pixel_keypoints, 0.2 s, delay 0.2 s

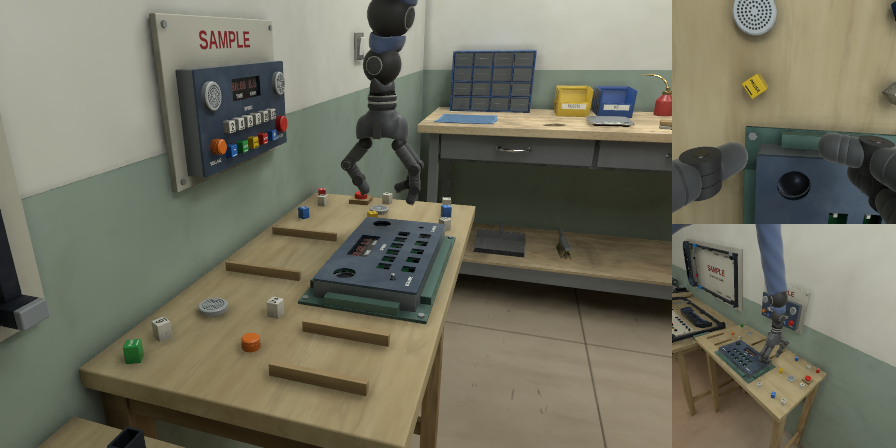R 100 -71 1105, 3 95 32, 95 8 -32, 66, tips 0 -39 165, 15 34 161, -15 66 178. Base. Camera 404, -2 -94 -34

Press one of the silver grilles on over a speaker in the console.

R543364580528438576560441579t500501498i500500499m500484500 B500500500
